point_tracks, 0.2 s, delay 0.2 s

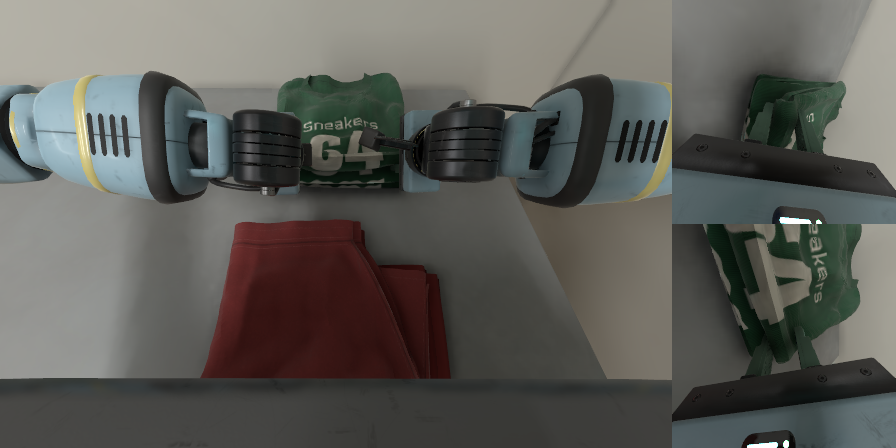R 114 -126 479, -10 -21 97, -4 -98 -21, 30. L -88 -121 475, -8 -21 97, -2 -98 -22, 30. Base. Head 0 56. Camera 392, 0 -56 -83
0: (425.5, 151.2, 0.362)
1: (396.6, 168.9, 0.485)
2: (396.8, 141.0, 0.474)
10: (278.3, 153.9, 0.358)
11: (286.3, 142.5, 0.470)
12: (287.9, 170.9, 0.480)
base: (0.000, 0.000, 0.000)
head: (0.001, 0.978)

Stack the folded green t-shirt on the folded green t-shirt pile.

0: (430.6, 157.9, 0.343)
1: (399.1, 175.4, 0.466)
2: (399.4, 144.7, 0.454)
10: (275.1, 161.1, 0.339)
11: (284.3, 147.5, 0.450)
12: (286.0, 177.0, 0.461)
head: (0.001, 0.976)
